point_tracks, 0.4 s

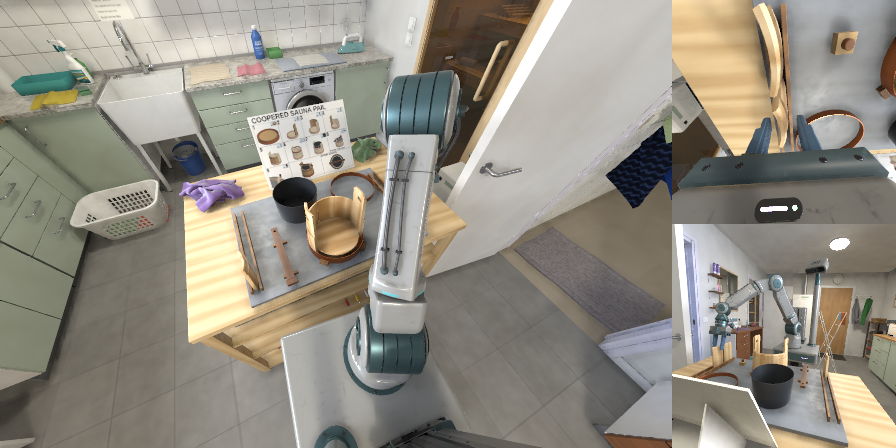R 251 -147 833, -11 43 89, -91 32 -26, 36. Base. Head -18 51. Camera 1548, 0 -63 -78
0: (416.5, 161.6, 0.726)
1: (408.7, 181.5, 0.841)
2: (396.2, 185.6, 0.826)
base: (0.000, 0.000, 0.000)
head: (-0.317, 0.889)

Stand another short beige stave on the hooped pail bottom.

0: (416.1, 161.6, 0.725)
1: (404.6, 182.6, 0.836)
2: (400.1, 184.1, 0.830)
